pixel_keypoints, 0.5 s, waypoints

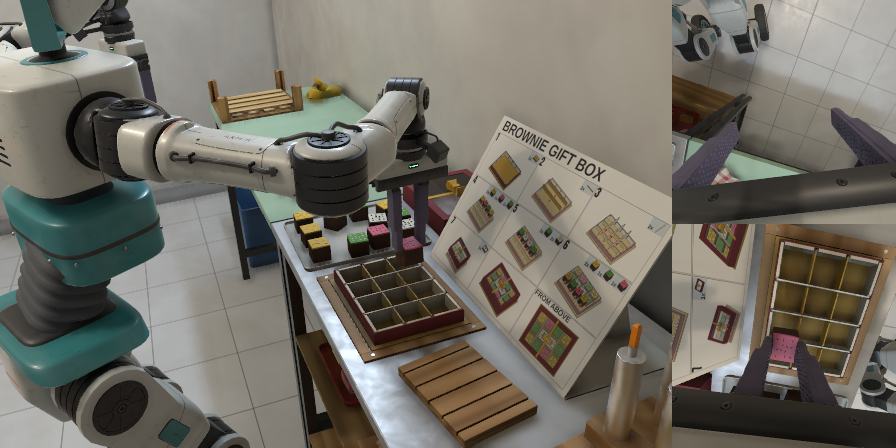R 129 29 1053, 8 88 47, -93 23 -27, 33. L -464 -260 1391, 8 88 46, -72 -27 64, 128. Base. Camera 620, -8 -88 -47

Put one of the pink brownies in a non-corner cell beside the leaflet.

R575440491588528491564538492 L290256500
